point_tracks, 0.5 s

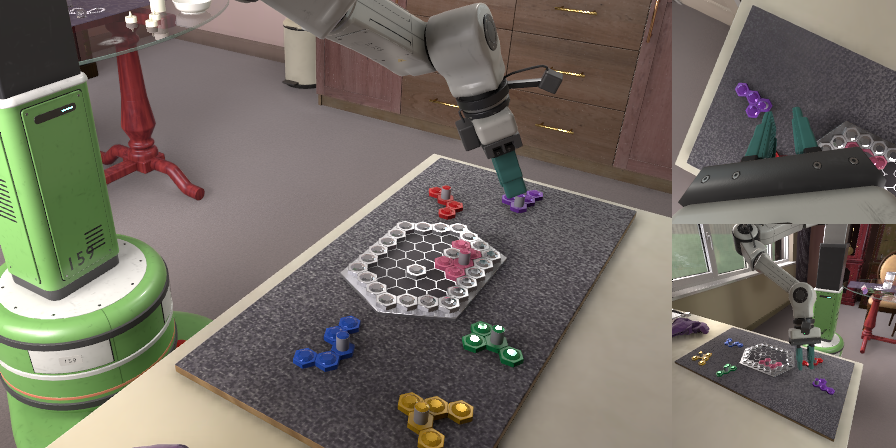R 250 -61 967, 39 78 49, 3 52 -86, 26. Base. Camera 524, 0 -86 -52
0: (486.5, 108.0, 0.909)
1: (506.6, 173.2, 0.987)
2: (514.6, 188.1, 0.948)
base: (0.000, 0.000, 0.000)

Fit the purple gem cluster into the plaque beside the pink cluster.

0: (497.1, 103.4, 0.946)
1: (517.5, 167.2, 1.022)
2: (523.9, 181.3, 0.982)
